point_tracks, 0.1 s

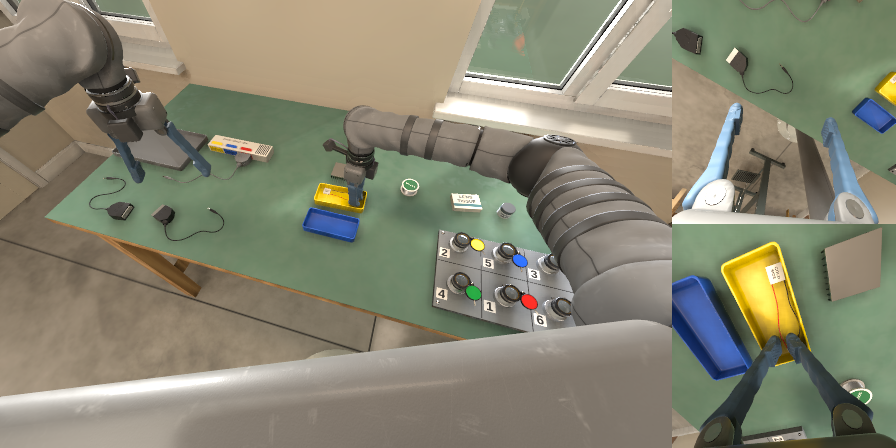R 58 -74 775, 0 54 84, 41 -77 50, 9. L -349 -111 560, 0 54 84, 99 -11 7, 124. Camera 633, 0 -55 -84
0: (357.8, 168.8, 0.674)
1: (352.9, 201.4, 0.768)
2: (356.5, 194.4, 0.782)
10: (135.7, 122.2, 0.459)
11: (206.2, 167.8, 0.565)
12: (136.4, 174.1, 0.555)

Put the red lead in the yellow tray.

0: (357.8, 168.7, 0.674)
1: (352.5, 202.0, 0.766)
2: (356.9, 193.6, 0.783)
